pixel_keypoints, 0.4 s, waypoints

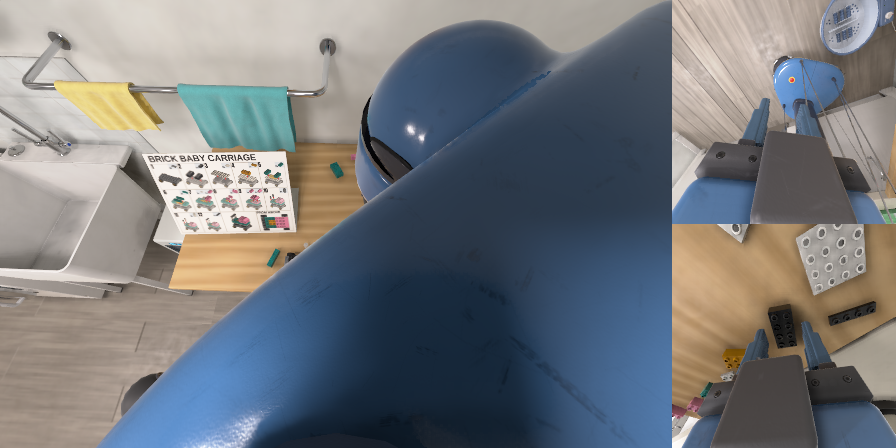R 296 -196 951, 0 41 91, 57 -75 34, 50. L -328 398 627, 0 41 91, 60 -73 33, 40. Base. Head -53 66. Camera 825, 0 -41 -91

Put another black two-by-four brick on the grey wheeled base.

R581399518570432524573425509 L347740500 B500500500
